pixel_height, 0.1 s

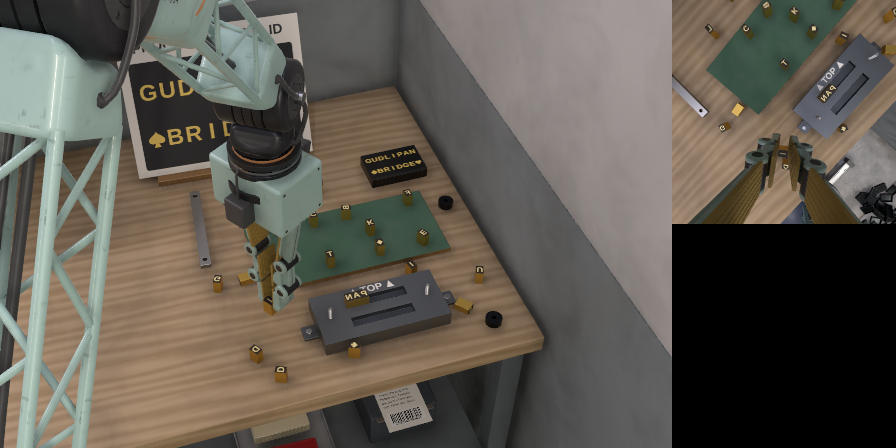R -99 987 876, -1 100 0, 77 0 -64, 15. Base. Camera 1077, -1 70 71, 100 1 0

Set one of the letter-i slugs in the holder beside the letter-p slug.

R313280089501523499485 B500500500
